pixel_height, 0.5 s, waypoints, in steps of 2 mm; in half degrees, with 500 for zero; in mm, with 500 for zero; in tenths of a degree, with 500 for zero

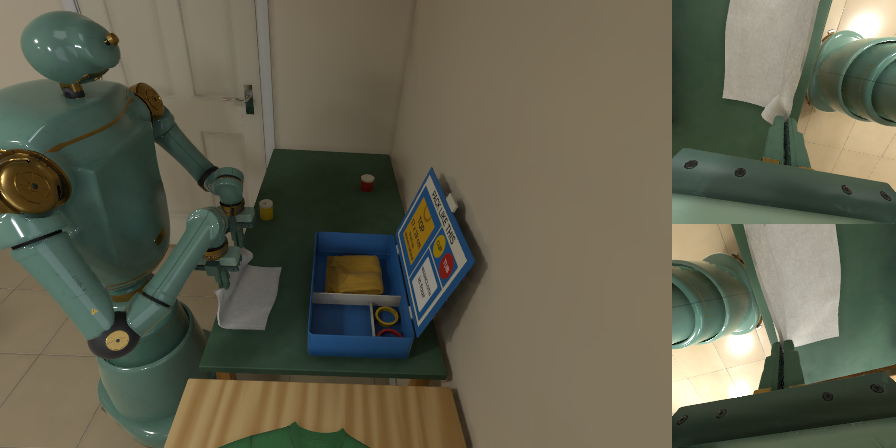R -263 715 675, 4 100 4, 100 -4 -3, 3. L -262 718 850, 4 100 -5, -100 4 2, 4. Base. Camera 1597, 3 59 80, 100 -5 0

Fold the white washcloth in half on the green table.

R235286438501499518497 L250246436501501518499 B500500500
